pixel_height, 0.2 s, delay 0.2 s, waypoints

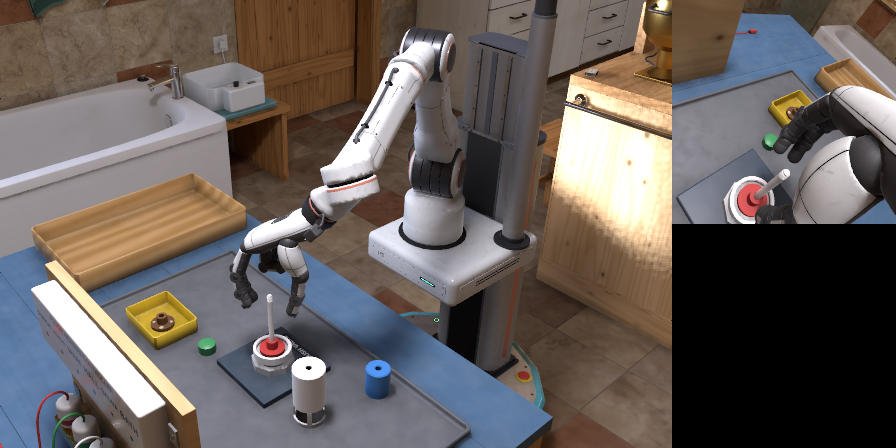R -120 804 1071, -5 99 -11, -92 0 38, 66, tips 21 23 177, 34 110 178, 9 110 178, -14 57 89, -30 56 82. Base. Camera 972, 0 51 86, 100 0 0

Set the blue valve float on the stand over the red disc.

R285273228500498500515t500492500i500507500m500507500r500500503l500500503 B500500500
